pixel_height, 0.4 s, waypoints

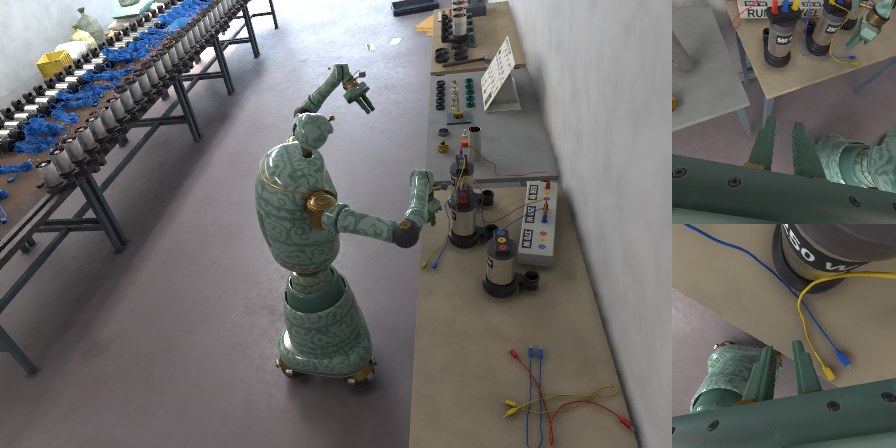R 155 1302 1622, 10 99 6, 59 -1 -81, 20. L -24 1040 2133, 50 72 -48, -69 -1 -72, 19. Base. Camera 1428, -10 61 79, 99 17 0

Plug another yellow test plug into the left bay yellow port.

R422255051469460531500 L369109388 B500500500
